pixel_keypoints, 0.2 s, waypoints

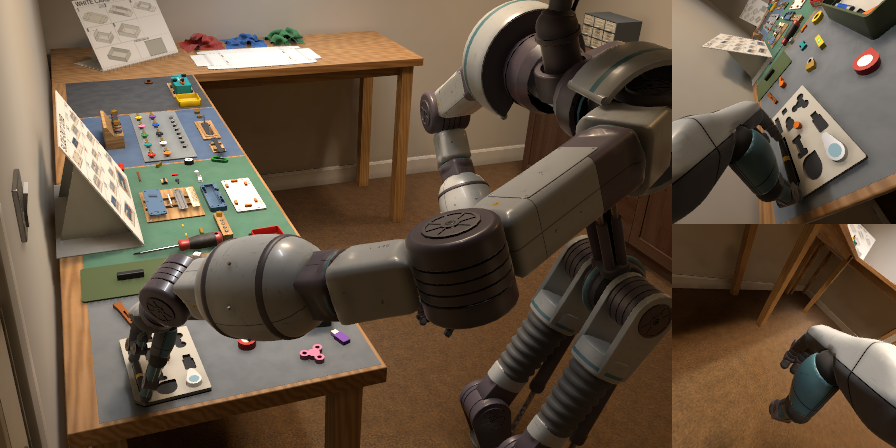R 279 279 2029, -3 89 46, -71 -34 62, 60, tips 21 18 153, 30 98 155, 6 98 154. L -333 252 1248, -31 90 30, 41 41 -82, 59, tips 21 -5 153, 21 -112 155, 8 -56 79. Base. Camera 1676, 2 -89 -45

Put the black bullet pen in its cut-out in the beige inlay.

R603593500611658499587638501t501500500i500500500m500500500 L323626500310733505302701495t501488500i501513501m500500500 B500500500
